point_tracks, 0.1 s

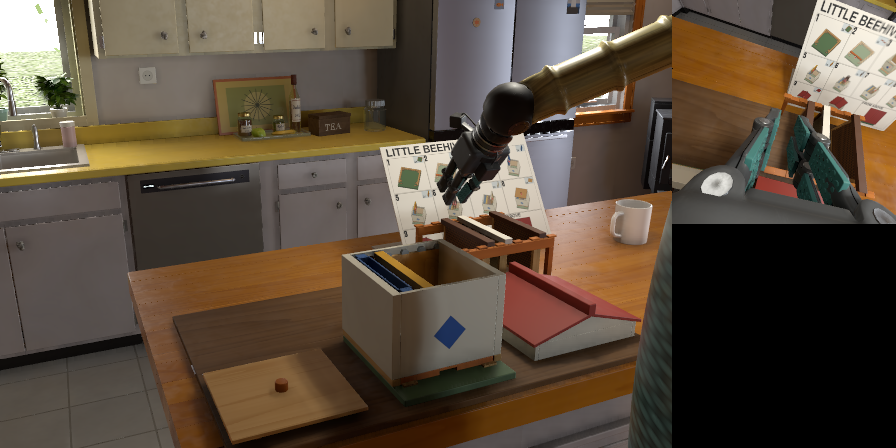R 228 -68 1267, -25 52 82, 92 -13 36, 21. Base. Camera 567, -1 -95 -30
0: (479.9, 149.6, 1.169)
1: (444.0, 188.9, 1.260)
2: (462.2, 186.6, 1.274)
base: (0.000, 0.000, 0.000)

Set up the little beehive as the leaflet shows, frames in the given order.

0: (487.1, 146.2, 1.211)
1: (451.9, 184.3, 1.302)
2: (469.4, 182.1, 1.316)
